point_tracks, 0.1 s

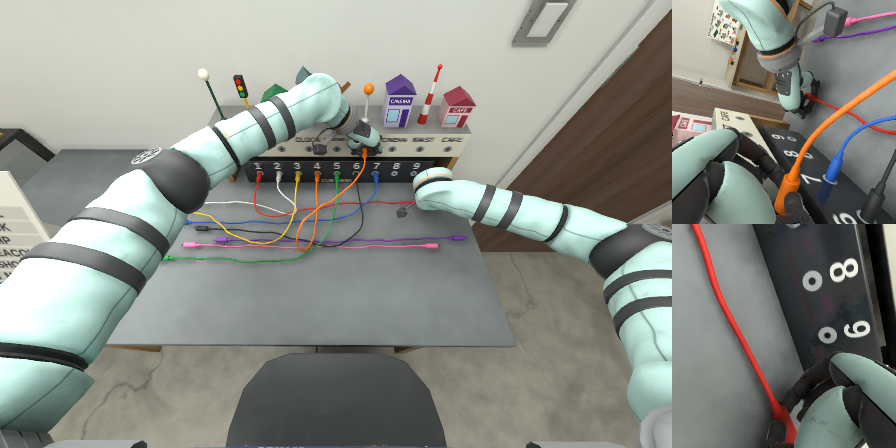R 262 -61 645, 42 49 76, -1 -84 55, 2, tips 15 27 89, 16 47 91, 6 36 58. L 75 -182 582, 5 18 98, -99 -9 7, 1, tips 18 -29 90, 15 -47 92, 6 -38 52. Base. Head 0 46. Camera 503, 0 -55 -83
0: (420.3, 174.5, 0.554)
1: (426.7, 204.9, 0.639)
2: (425.0, 199.0, 0.651)
3: (0.015, 0.027, 0.089)
4: (0.016, 0.047, 0.091)
5: (0.006, 0.036, 0.058)
10: (368.2, 124.9, 0.464)
11: (359.9, 152.6, 0.583)
12: (368.1, 153.2, 0.581)
13: (0.018, -0.029, 0.090)
14: (0.015, -0.047, 0.092)
15: (0.006, -0.038, 0.052)
base: (0.000, 0.000, 0.000)
head: (0.003, 0.798)

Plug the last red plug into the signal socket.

0: (419.9, 174.9, 0.556)
1: (426.4, 205.1, 0.641)
2: (424.7, 199.5, 0.653)
3: (0.016, 0.043, 0.082)
4: (0.019, 0.032, 0.081)
5: (0.006, 0.036, 0.056)
10: (366.9, 123.2, 0.467)
11: (359.0, 151.1, 0.586)
12: (366.7, 151.6, 0.585)
13: (0.018, -0.044, 0.081)
14: (0.019, -0.030, 0.080)
head: (0.005, 0.796)
